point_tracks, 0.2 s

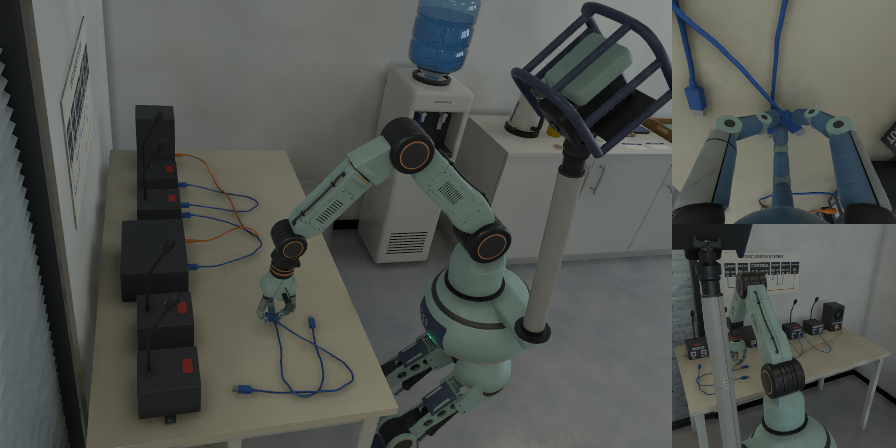R -167 235 1495, -22 79 57, -96 -27 -1, 12, tips 0 -14 145, 14 11 146, -10 1 143. Base. Camera 1821, 14 -83 -54
0: (278.4, 279.5, 1.427)
1: (276.6, 315.1, 1.495)
2: (264.6, 311.8, 1.495)
3: (0.000, -0.014, 0.145)
4: (0.014, 0.011, 0.146)
5: (-0.010, 0.001, 0.143)
base: (0.000, 0.000, 0.000)

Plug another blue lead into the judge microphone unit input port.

0: (277.4, 280.2, 1.415)
1: (273.3, 315.5, 1.483)
2: (265.8, 313.5, 1.483)
3: (0.000, -0.002, 0.139)
4: (-0.004, -0.002, 0.135)
5: (0.003, -0.002, 0.136)
